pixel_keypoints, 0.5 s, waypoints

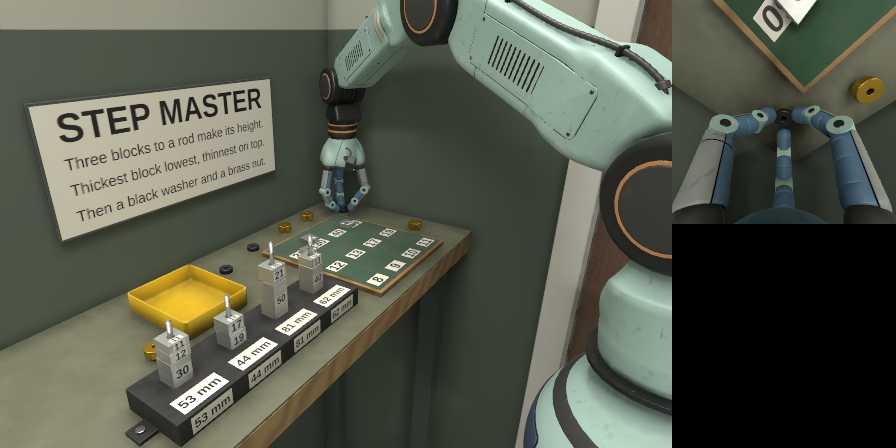R 15 -43 1018, 1 93 38, -94 -12 33, 22, tips 0 -19 146, 16 9 147, -16 9 146. Base. Camera 354, -1 -92 -38

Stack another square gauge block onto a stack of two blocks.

R497385510509466509488463511t500497500i502501500m498501500 B500500500
